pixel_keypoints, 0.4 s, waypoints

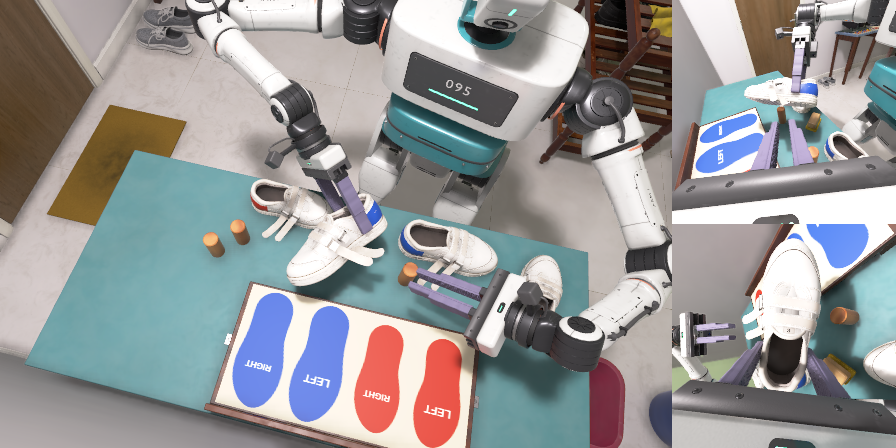R 37 -3 860, 45 82 36, -42 -16 89, 76. L 152 104 770, -74 -26 62, 55 -77 33, 19. Base. Camera 961, 3 -41 -91

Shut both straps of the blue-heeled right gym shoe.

R490420499527501504508492494 L604598561553552555542576556 B500500500
